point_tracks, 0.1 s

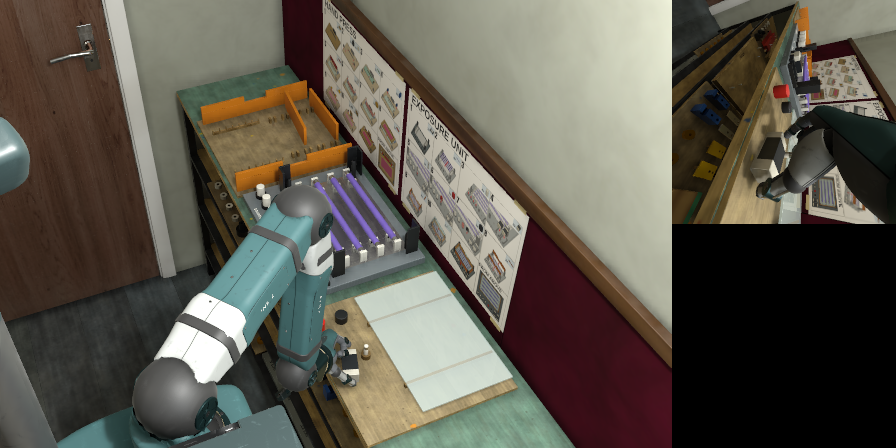R 27 292 1691, 59 48 65, -9 -76 65, 53, tips 15 0 125, 15 93 126, 6 43 75. Base. Camera 2225, 0 -73 -68
0: (313.0, 338.8, 1.613)
1: (349.4, 376.0, 1.667)
2: (345.9, 346.0, 1.714)
3: (0.015, 0.000, 0.125)
4: (0.015, 0.093, 0.126)
5: (0.006, 0.043, 0.075)
base: (0.000, 0.000, 0.000)

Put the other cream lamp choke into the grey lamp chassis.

0: (313.2, 339.7, 1.616)
1: (349.4, 376.8, 1.670)
2: (345.9, 346.7, 1.717)
4: (0.015, 0.094, 0.126)
